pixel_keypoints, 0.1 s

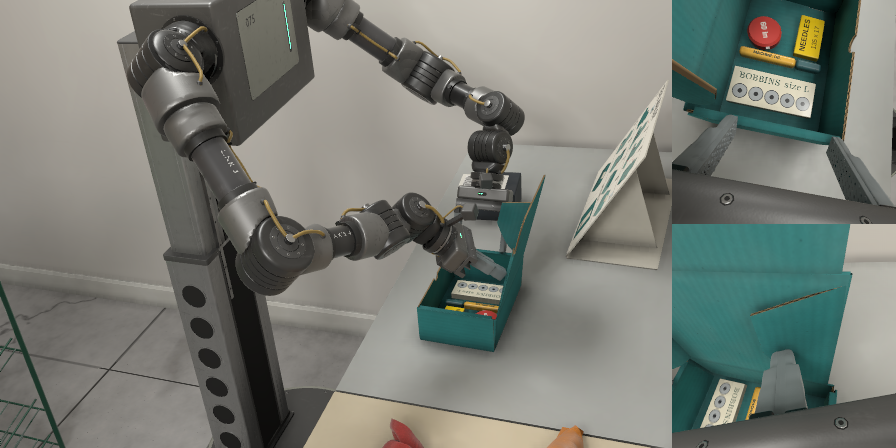R 306 91 1547, 84 49 25, -3 50 -87, 0. L 308 43 1757, -10 99 3, -91 -10 41, 90. Base. Camera 1031, -12 -86 -49

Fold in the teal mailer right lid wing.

R611527499661568500663576500 L648452502616530504669540503 B500500500
